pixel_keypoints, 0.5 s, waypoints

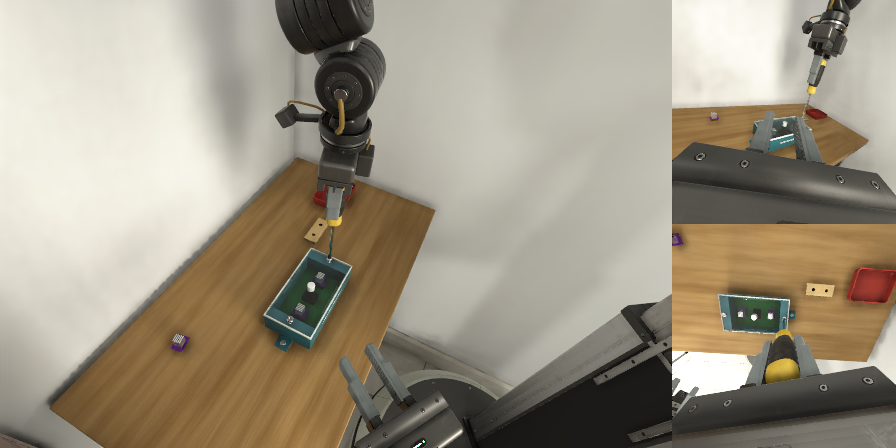R -2 -32 564, -10 67 74, 15 -72 68, 29. L 31 172 436, -49 -67 56, 87 -30 39, 28. Camera 1326, 10 -67 -73

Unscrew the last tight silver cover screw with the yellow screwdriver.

R507379498504477522494469474 L582852501539691500507717500
